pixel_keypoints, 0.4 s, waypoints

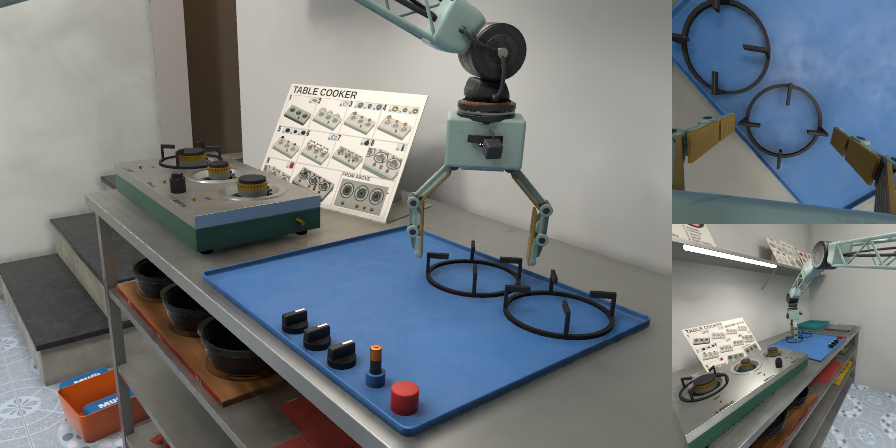R 233 57 1084, -1 95 31, -98 -6 16, 172. Base. Camera 427, 0 -95 -30

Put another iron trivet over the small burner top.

R641453502694560502579549502 B500500500
